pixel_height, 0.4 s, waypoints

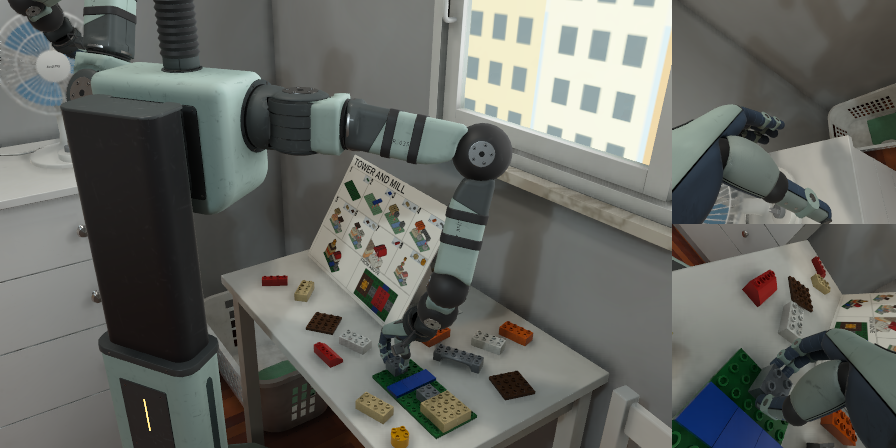R 107 762 957, 0 100 1, -53 -1 85, 26, tips 13 19 104, 21 58 106, 5 58 105, -8 36 47. L -562 325 1425, 0 100 0, -41 0 -91, 81, tips 13 10 103, 18 -89 104, 3 -90 105, -11 -90 102. Base. Camera 792, -1 43 90, 100 1 0

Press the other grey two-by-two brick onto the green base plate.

R394364023500500500485t502530488i498483494m500485494r500501500 L098088467 B500500500
